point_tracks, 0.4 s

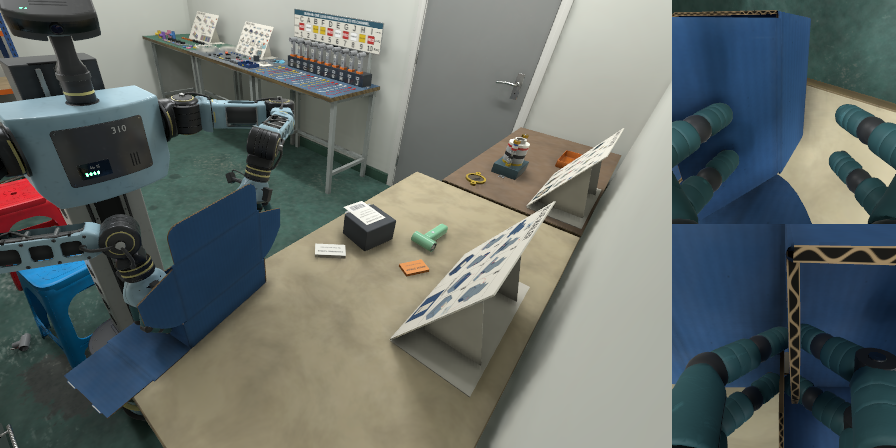R -366 214 738, 14 87 47, 50 -48 72, 0, tips 17 -2 129, 19 13 131, -19 6 126, -19 -9 127. L -228 14 869, -26 93 27, 45 -13 88, 65, tips 19 40 124, 19 -41 125, -19 -40 125, -19 41 124. Base. Camera 1460, 7 -81 -58
0: (141.9, 278.4, 0.681)
1: (160.7, 325.8, 0.731)
2: (168.7, 319.4, 0.745)
3: (0.017, -0.002, 0.129)
4: (0.019, 0.013, 0.131)
5: (-0.019, 0.006, 0.126)
6: (-0.019, -0.009, 0.127)
10: (254.4, 183.3, 0.836)
11: (255.9, 226.4, 0.906)
12: (232.9, 231.2, 0.832)
13: (0.019, 0.040, 0.124)
14: (0.019, -0.041, 0.125)
15: (-0.019, -0.040, 0.125)
16: (-0.019, 0.041, 0.124)
base: (0.000, 0.000, 0.000)

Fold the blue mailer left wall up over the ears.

0: (141.9, 278.6, 0.681)
1: (160.8, 326.0, 0.731)
2: (168.8, 319.5, 0.745)
3: (0.017, 0.002, 0.126)
4: (0.019, 0.008, 0.129)
5: (-0.019, 0.000, 0.123)
6: (-0.019, -0.002, 0.124)
10: (244.6, 196.0, 0.823)
11: (248.6, 237.8, 0.897)
12: (224.0, 245.1, 0.822)
15: (-0.019, -0.041, 0.125)
base: (0.000, 0.000, -0.001)
